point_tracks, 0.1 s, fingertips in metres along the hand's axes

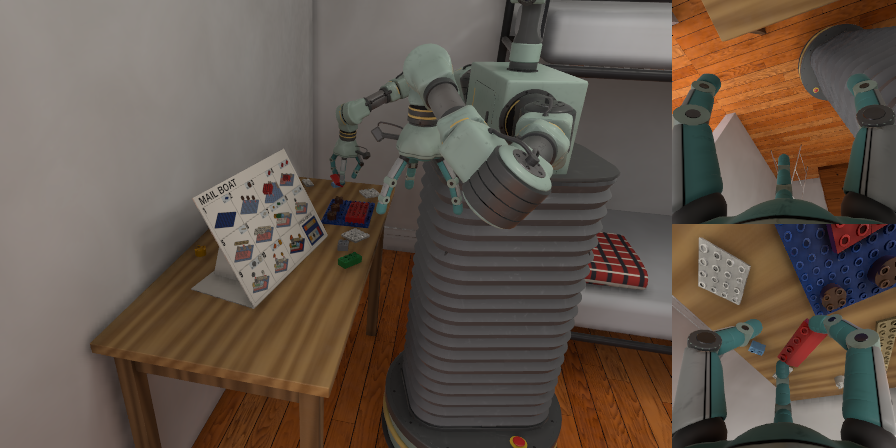R 30 -175 1763, -7 83 56, -94 13 -31, 63, tips 0 -36 146, 37 19 147, -37 19 147. L 155 -49 938, -2 90 44, -2 -44 90, 142, tips 0 82 147, 71 -41 147, -71 -41 147. Base. Camera 714, 2 -90 -44
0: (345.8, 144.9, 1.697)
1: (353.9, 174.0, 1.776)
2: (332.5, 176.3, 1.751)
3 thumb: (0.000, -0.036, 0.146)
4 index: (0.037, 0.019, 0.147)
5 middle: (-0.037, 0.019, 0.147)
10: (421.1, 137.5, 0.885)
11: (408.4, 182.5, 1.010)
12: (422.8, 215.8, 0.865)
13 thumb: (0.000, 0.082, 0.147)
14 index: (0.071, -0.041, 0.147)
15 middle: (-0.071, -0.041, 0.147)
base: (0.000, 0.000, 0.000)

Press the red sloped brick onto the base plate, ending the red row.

0: (348.1, 144.4, 1.694)
1: (354.8, 176.2, 1.756)
2: (336.0, 175.6, 1.749)
3 thumb: (0.000, -0.037, 0.146)
4 index: (0.006, 0.014, 0.138)
5 middle: (-0.006, 0.014, 0.138)
10: (421.2, 137.5, 0.885)
11: (408.4, 182.5, 1.010)
12: (422.8, 215.8, 0.865)
